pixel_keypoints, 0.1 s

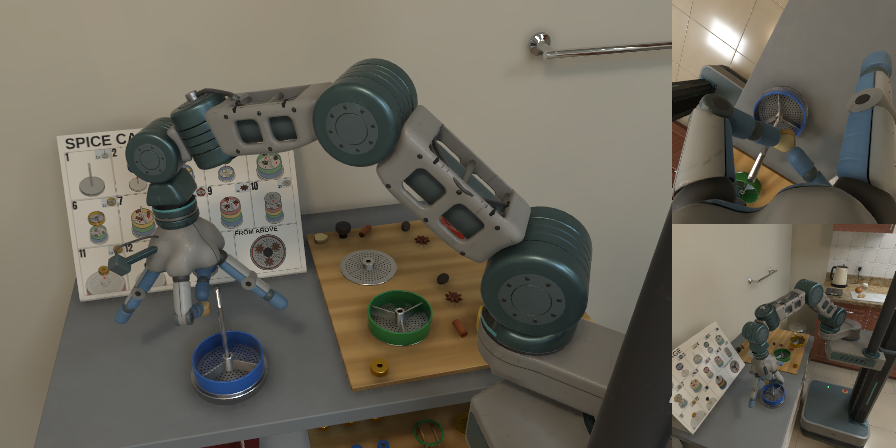R -199 136 909, 11 89 45, 0 -45 89, 20, tips 0 -18 127, 119 0 143, 0 20 127, -119 0 143. Base. Camera 744, -1 -83 -56

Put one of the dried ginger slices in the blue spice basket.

R352566544369679534374660529t500501499i500500500m500499499r500500499
